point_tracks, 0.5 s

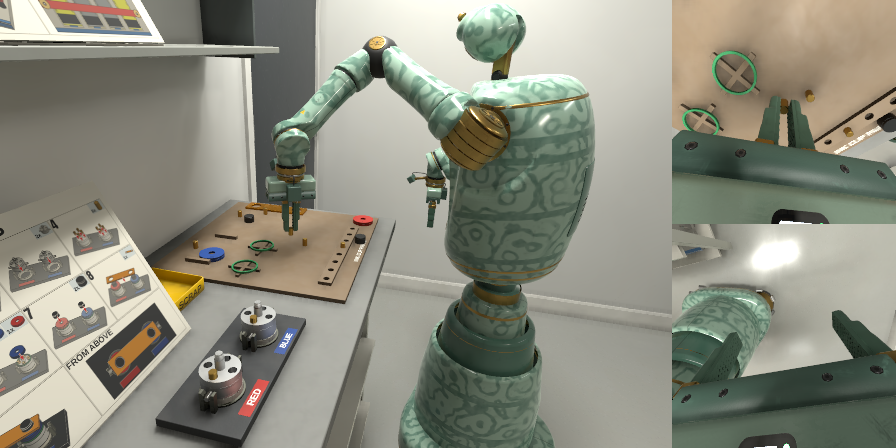R 340 -23 1530, -3 92 39, 22 -38 90, 110. L -111 4 1040, -4 92 39, 95 -8 29, 11. Base. Camera 1331, 3 -92 -39
0: (433.6, 184.8, 1.483)
1: (429.2, 223.5, 1.472)
2: (430.0, 210.3, 1.588)
10: (289.7, 177.2, 0.993)
11: (295.8, 224.0, 1.044)
12: (283.4, 225.0, 1.035)
base: (0.000, 0.000, 0.000)

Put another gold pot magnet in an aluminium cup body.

0: (433.6, 184.8, 1.483)
1: (429.2, 223.5, 1.471)
2: (430.1, 210.3, 1.588)
10: (277.8, 167.6, 0.883)
11: (283.0, 220.1, 0.935)
12: (274.5, 221.7, 0.926)
